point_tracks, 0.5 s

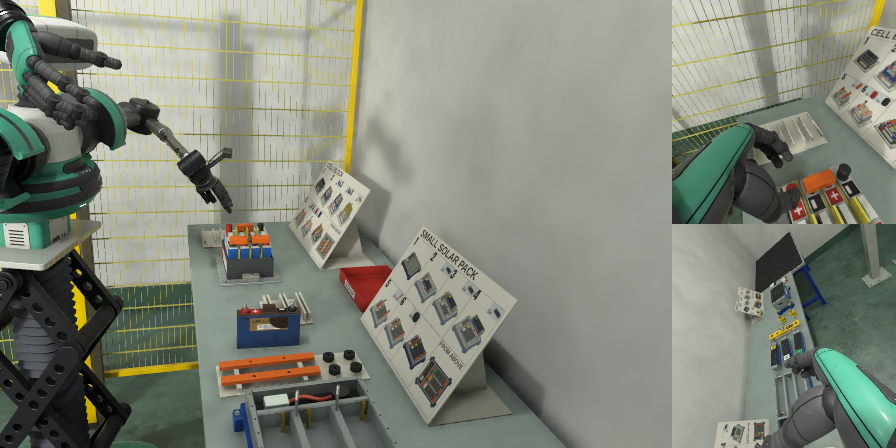R -323 -194 727, 88 32 35, 4 69 -72, 96, tips 15 -12 123, 21 106 124, 4 106 125, -13 107 122, -28 104 102. L -336 -54 1642, 41 81 43, 28 33 -90, 32, tips 15 -24 124, 25 -71 125, 6 -72 125, -10 -42 59, -22 -41 53. Base. Camera 700, 7 -94 -33
0: (4.7, 44.3, 0.686)
1: (111.9, 62.4, 0.769)
2: (87.8, 104.6, 0.685)
3: (0.015, -0.012, 0.123)
4: (0.021, 0.106, 0.124)
5: (0.004, 0.106, 0.125)
6: (-0.013, 0.107, 0.122)
7: (-0.028, 0.104, 0.102)
10: (207.0, 173.1, 1.591)
11: (227.7, 208.4, 1.619)
12: (226.1, 203.2, 1.666)
13: (0.015, -0.024, 0.124)
14: (0.025, -0.071, 0.125)
15: (0.006, -0.072, 0.125)
16: (-0.010, -0.042, 0.059)
17: (-0.022, -0.041, 0.053)
base: (0.000, 0.000, 0.000)

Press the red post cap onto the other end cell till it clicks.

0: (4.6, 44.4, 0.685)
1: (111.8, 62.5, 0.769)
2: (87.7, 104.6, 0.685)
10: (206.5, 147.2, 1.565)
11: (227.6, 184.0, 1.587)
12: (225.6, 178.4, 1.646)
13: (0.015, -0.017, 0.125)
14: (0.025, -0.077, 0.125)
15: (0.006, -0.077, 0.126)
16: (-0.010, -0.040, 0.065)
17: (-0.022, -0.040, 0.057)
